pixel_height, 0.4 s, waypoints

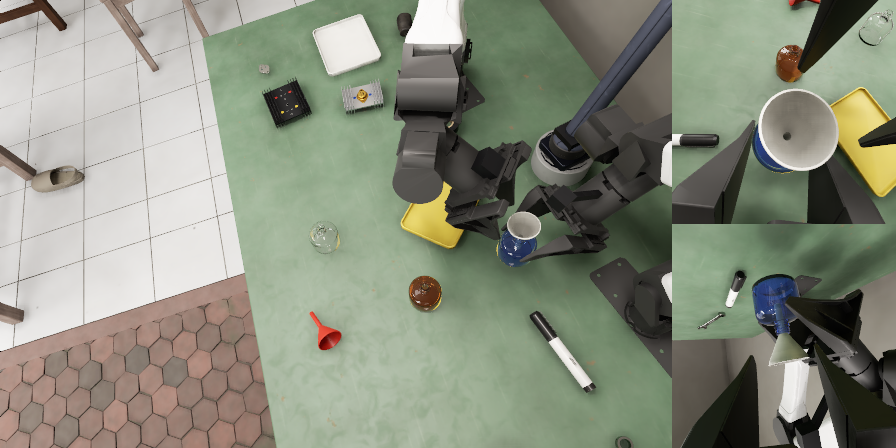R 131 621 300, 72 59 -38, 47 -1 88, 56. L 163 672 282, -67 70 -24, -31 3 95, 54. Camera 789, -15 88 44, 99 17 0

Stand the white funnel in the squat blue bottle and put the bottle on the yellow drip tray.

R442204184499501500519 L495221110500500500495
